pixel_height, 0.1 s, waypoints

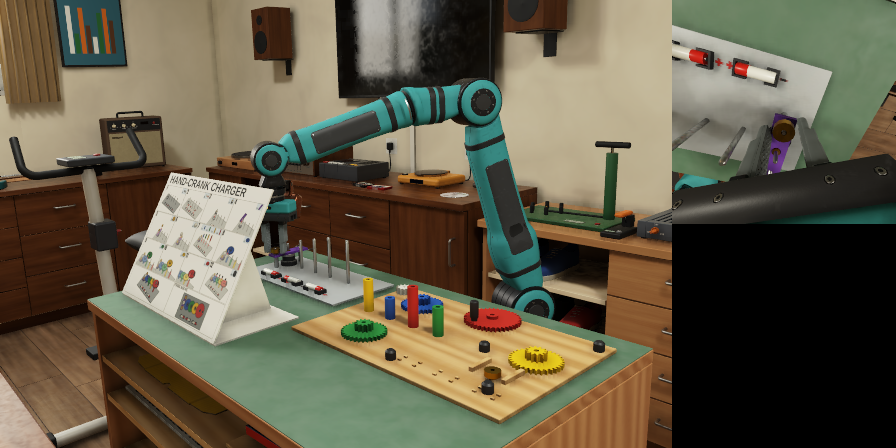R -168 387 1508, 1 100 -1, -93 1 37, 33. Camera 446, -1 22 98, 100 4 0

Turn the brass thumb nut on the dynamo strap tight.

R274247059500500500501
